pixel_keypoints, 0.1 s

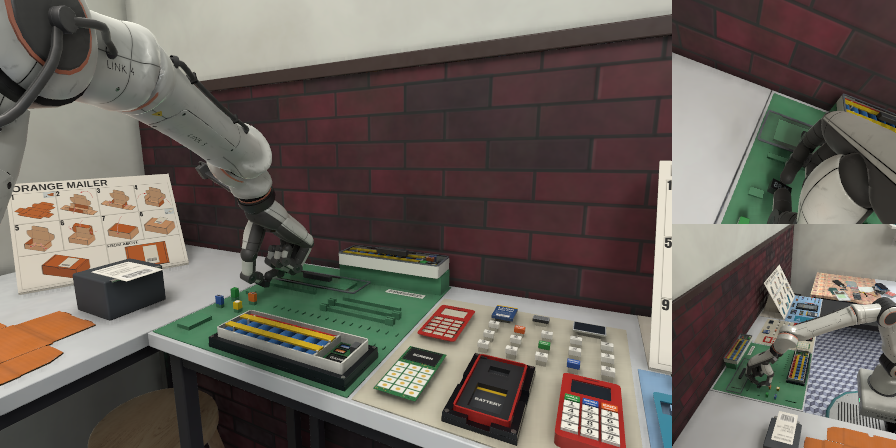R -146 120 849, -23 94 24, 64 -3 77, 0, tips 25 51 155, 26 81 156, 9 63 90, -14 59 81, -31 59 73. Base. Camera 309, -3 -98 -20

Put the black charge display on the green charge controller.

R444492455430581455437579455t501505497i501494497m500501500r499501499l501500500 B500500500
